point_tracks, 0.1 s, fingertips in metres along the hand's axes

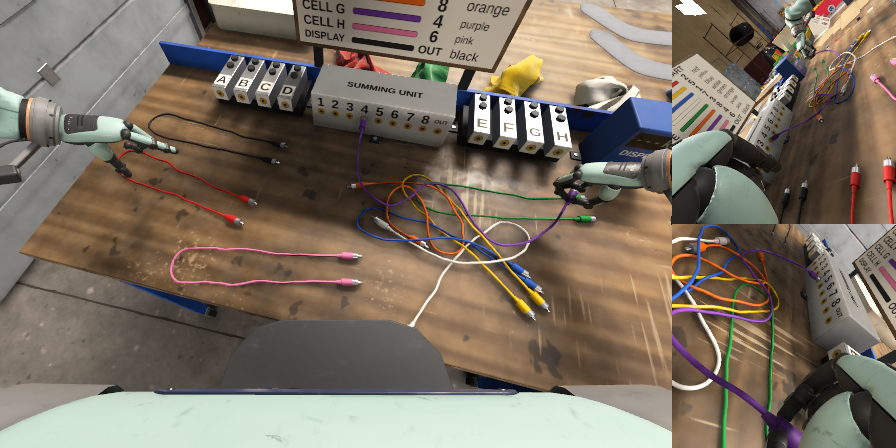R 440 -46 544, 0 46 89, -76 -57 30, 2, tips 15 28 90, 16 48 92, 5 38 53. L -320 -108 491, 28 36 89, -91 38 13, 60, tips 13 11 103, 13 -87 104, 5 -37 63. Base. Head 0 57. Camera 529, 0 -46 -89
0: (622.3, 156.9, 0.437)
1: (571.9, 202.0, 0.540)
2: (560.3, 195.7, 0.547)
3 thumb: (0.015, 0.028, 0.090)
4 index: (0.016, 0.048, 0.092)
5 middle: (0.005, 0.038, 0.053)
10: (71.7, 110.2, 0.384)
11: (129.6, 169.6, 0.496)
12: (168.1, 150.3, 0.485)
13 thumb: (0.013, 0.011, 0.103)
14 index: (0.013, -0.087, 0.104)
15 middle: (0.005, -0.037, 0.063)
base: (0.000, 0.000, 0.000)
head: (0.002, 1.000)

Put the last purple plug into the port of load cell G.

0: (604.4, 144.5, 0.443)
1: (557.5, 190.3, 0.548)
2: (546.6, 186.5, 0.552)
3 thumb: (0.017, 0.047, 0.079)
4 index: (0.019, 0.029, 0.078)
5 middle: (0.005, 0.038, 0.054)
10: (71.7, 110.4, 0.385)
11: (129.7, 169.7, 0.496)
12: (168.1, 150.3, 0.486)
13 thumb: (0.013, 0.010, 0.103)
14 index: (0.013, -0.089, 0.104)
15 middle: (0.005, -0.037, 0.062)
